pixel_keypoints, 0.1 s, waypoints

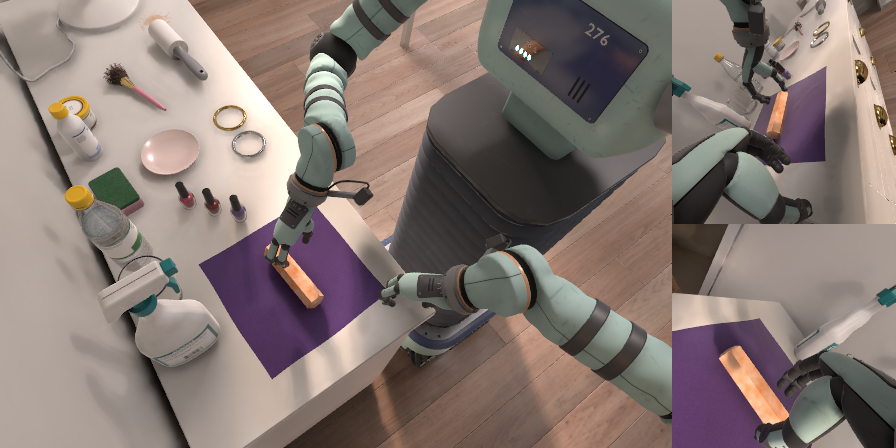R -72 45 721, -2 48 87, -65 66 -38, 42, tips 13 12 104, 18 67 105, 3 66 105. L 119 123 675, -2 47 88, 98 17 -7, 41, tips 12 -12 104, 18 -66 105, 4 -67 105. Base. Camera 718, 2 -48 -88

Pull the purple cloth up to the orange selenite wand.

R462432567471467562459513553t500500500i500500500m500500500 L556550554565598545526586545t500501500i500500500m500500499 B501500500
